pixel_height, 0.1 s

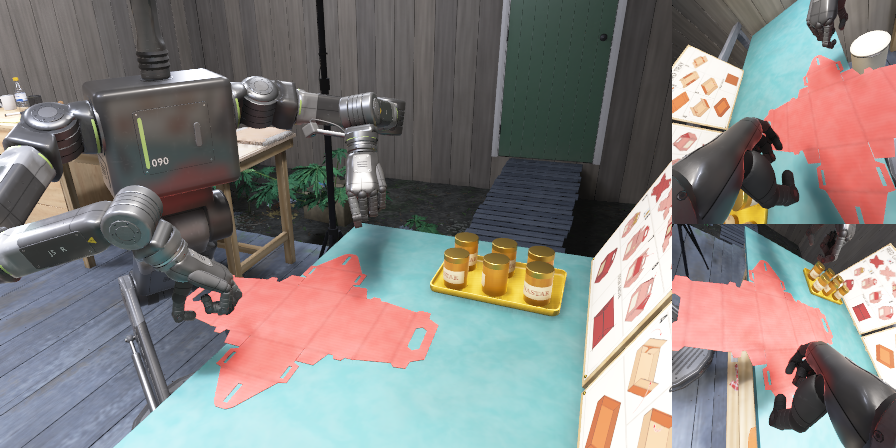R -237 467 699, -12 99 -6, 89 14 44, 20, tips 17 22 107, 17 70 107, 6 44 74, -10 40 66, -21 39 59. L 24 404 932, 1 99 11, 0 -11 99, 19, tips 17 -22 107, 17 -70 107, 6 -43 74, -10 -40 66, -21 -39 60. Base. Camera 554, -2 40 92, 100 5 0

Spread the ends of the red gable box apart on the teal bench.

R213333056500500500492t500507498i501491497m500500498r500500497l500500498 L358244084502510501492t500493498i501509497m501500497r500500497l500500498
